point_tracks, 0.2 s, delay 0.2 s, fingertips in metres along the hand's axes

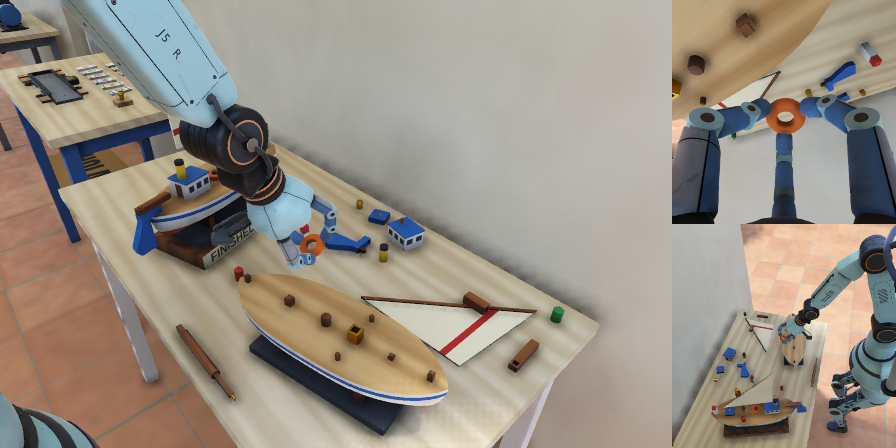R -40 30 713, 34 52 79, 6 -85 53, 33, tips 0 -23 146, 22 13 146, -22 13 146. Base. Camera 614, -1 -82 -57
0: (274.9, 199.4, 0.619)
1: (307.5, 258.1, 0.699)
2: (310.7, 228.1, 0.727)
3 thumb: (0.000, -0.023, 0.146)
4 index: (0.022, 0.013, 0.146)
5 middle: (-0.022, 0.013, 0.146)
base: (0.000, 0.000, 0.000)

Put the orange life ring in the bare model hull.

0: (314.1, 219.4, 0.596)
1: (318.6, 294.9, 0.655)
2: (327.7, 276.2, 0.683)
3 thumb: (0.000, -0.011, 0.141)
4 index: (0.007, 0.004, 0.139)
5 middle: (-0.005, 0.003, 0.139)
